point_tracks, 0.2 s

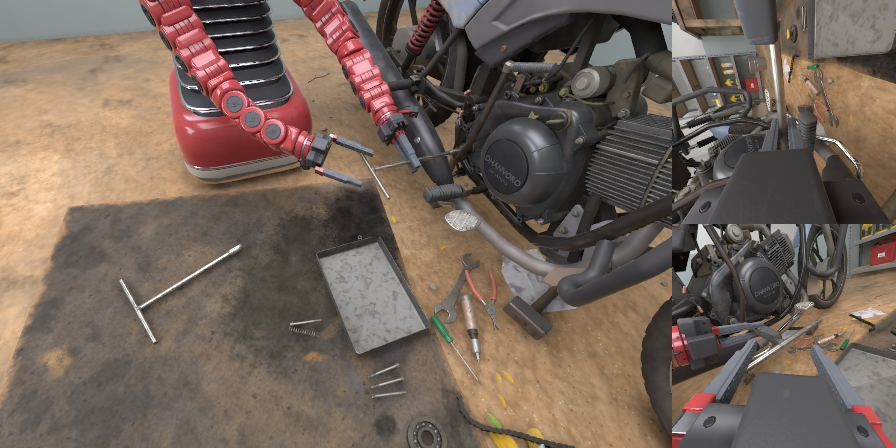R 68 -141 808, 94 35 -4, -35 89 -30, 80. L 202 -150 833, 40 87 -29, -15 38 91, 10. Camera 794, 4 -64 -77
0: (317.4, 150.1, 0.813)
1: (368.5, 150.2, 0.823)
2: (355.7, 183.7, 0.793)
10: (392.5, 128.2, 0.868)
11: (411.4, 167.9, 0.846)
12: (415.7, 161.5, 0.819)

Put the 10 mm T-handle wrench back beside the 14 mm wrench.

0: (296.5, 155.8, 0.789)
1: (349.4, 156.1, 0.801)
2: (335.3, 190.7, 0.770)
10: (393.3, 127.9, 0.869)
11: (413.1, 166.4, 0.843)
12: (416.1, 162.2, 0.825)
